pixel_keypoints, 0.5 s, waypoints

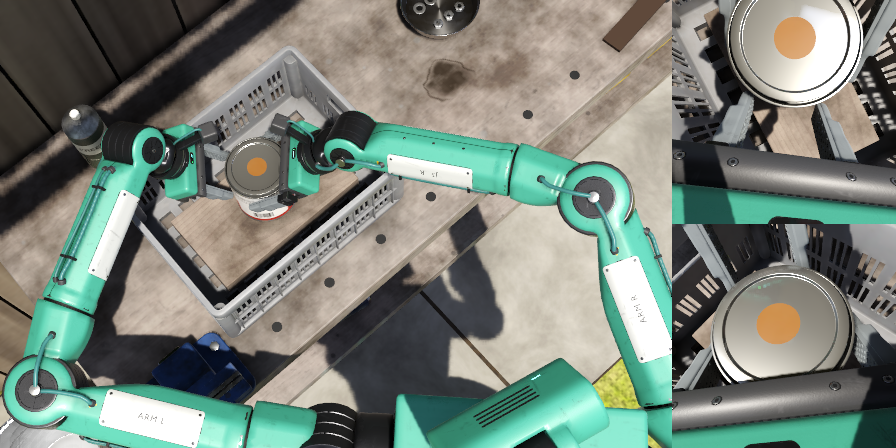R -126 -83 1620, -72 20 66, 3 -95 32, 105. L -186 -80 1611, 54 16 83, 9 97 -24, 56. Camera 2532, -6 -32 -94

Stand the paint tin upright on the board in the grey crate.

R471410514418484513423388511 L345413515396465514393405513
